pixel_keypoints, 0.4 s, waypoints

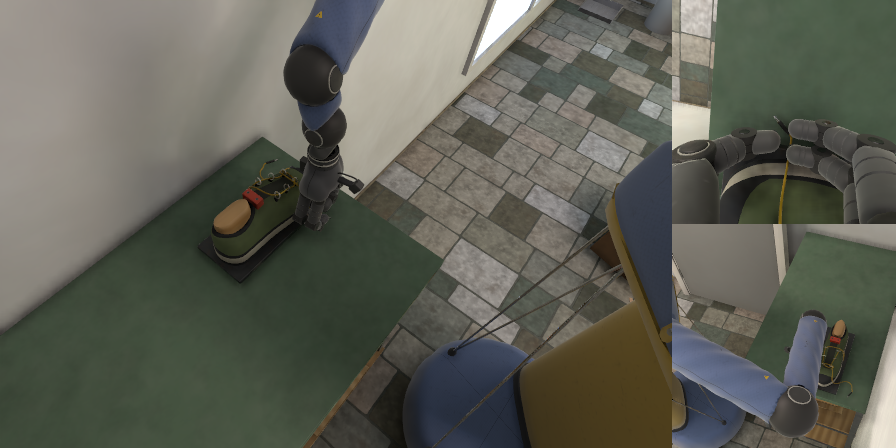R -32 -24 928, -5 55 84, -51 71 -49, 7, tips 0 -16 159, 15 14 160, -15 14 160. Base. Camera 792, 5 -54 -84

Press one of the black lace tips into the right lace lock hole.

R486432501487478499481488503t500500500i500500500m500499500 B500500500
